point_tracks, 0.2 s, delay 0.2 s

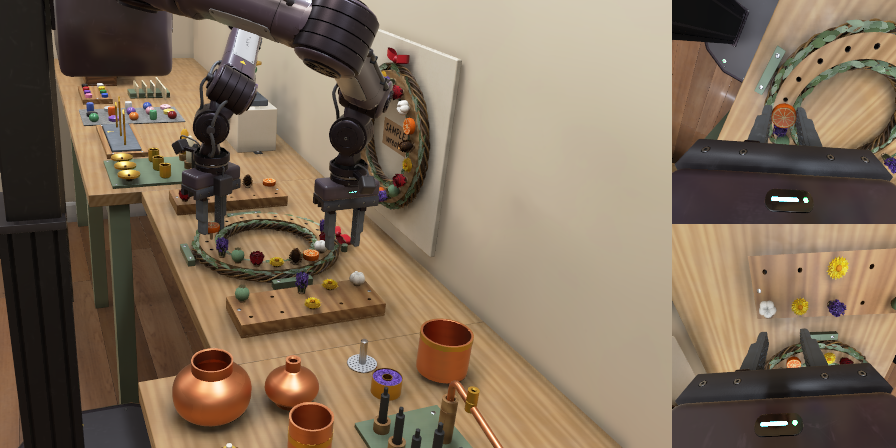R 12 31 1320, -7 91 40, -90 11 -42, 42. L -249 2 1420, -7 91 40, 66 -25 71, 31. Base. Camera 664, 7 -91 -40
0: (346.7, 179.1, 1.271)
1: (356.3, 237.7, 1.333)
2: (326.3, 241.7, 1.307)
10: (210.6, 167.3, 1.372)
11: (220.1, 220.9, 1.438)
12: (200.1, 227.5, 1.401)
base: (0.000, 0.000, 0.000)

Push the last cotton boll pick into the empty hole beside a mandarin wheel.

0: (364.8, 195.3, 1.271)
1: (373.9, 253.4, 1.332)
2: (343.8, 257.3, 1.307)
10: (210.8, 167.6, 1.373)
11: (214.4, 223.2, 1.428)
12: (206.6, 225.7, 1.414)
